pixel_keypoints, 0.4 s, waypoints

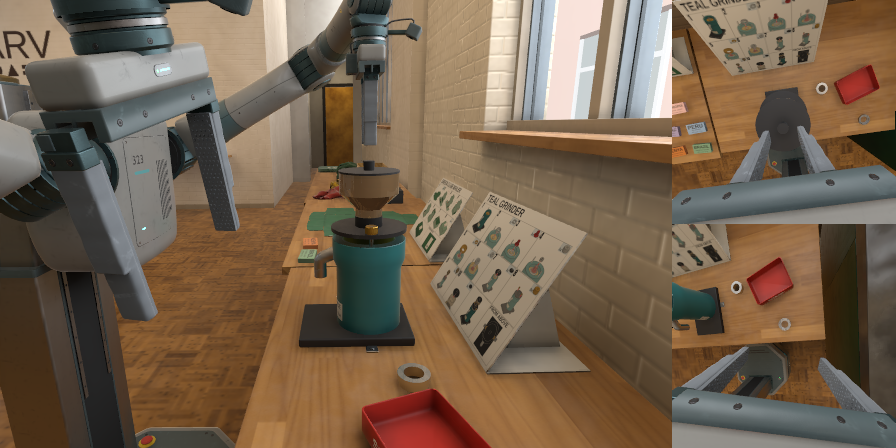R -130 26 356, 9 89 45, -24 46 -86, 128. L 66 -172 811, 2 97 24, 0 24 -97, 50. Base. Camera 449, -2 -97 -24

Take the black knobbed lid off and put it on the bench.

R306384491392501510299661548 L532277500533372500530371500 B500500500
